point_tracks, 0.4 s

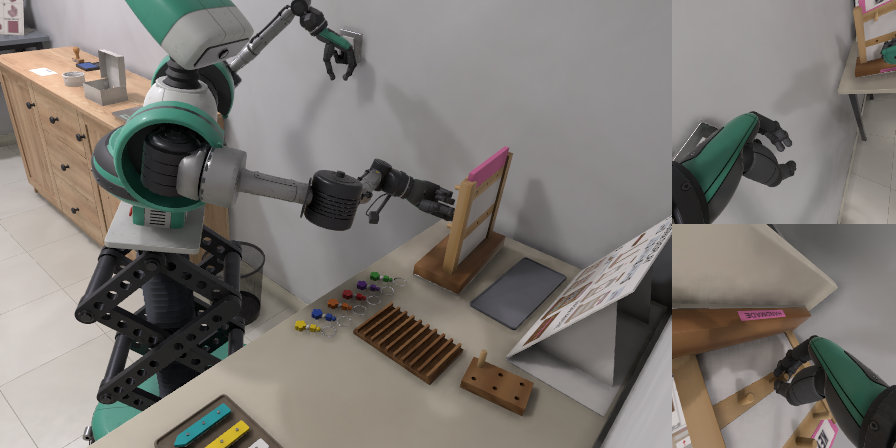R 300 -21 1251, 81 35 -46, 43 17 89, 2, tips 15 37 124, 24 54 125, 6 55 125, -11 43 56, -22 42 51. L 9 -439 1503, 0 86 51, -100 5 -8, 21, tips 15 -29 124, 24 -65 125, 7 -65 125, -10 -40 66, -22 -39 59. Base. Camera 738, 6 -85 -52
0: (413.8, 198.6, 1.307)
1: (456.1, 213.6, 1.241)
2: (458.1, 215.3, 1.261)
3: (0.015, 0.037, 0.124)
4: (0.024, 0.054, 0.125)
5: (0.006, 0.055, 0.125)
6: (-0.011, 0.043, 0.056)
7: (-0.022, 0.042, 0.051)
10: (338.1, 31.7, 1.442)
11: (331.2, 74.6, 1.502)
12: (345.0, 74.2, 1.505)
13: (0.015, -0.029, 0.124)
14: (0.024, -0.065, 0.125)
15: (0.007, -0.065, 0.125)
16: (-0.010, -0.040, 0.066)
17: (-0.022, -0.039, 0.059)
base: (0.000, 0.000, 0.000)

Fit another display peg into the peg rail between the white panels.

0: (417.0, 200.0, 1.302)
1: (459.7, 215.2, 1.238)
2: (461.4, 216.7, 1.255)
3: (0.015, 0.049, 0.120)
4: (0.022, 0.047, 0.122)
5: (0.006, 0.047, 0.121)
6: (-0.011, 0.043, 0.055)
10: (338.1, 31.7, 1.442)
11: (331.2, 74.6, 1.502)
12: (344.9, 74.2, 1.505)
14: (0.023, -0.065, 0.125)
16: (-0.010, -0.041, 0.066)
17: (-0.022, -0.040, 0.059)
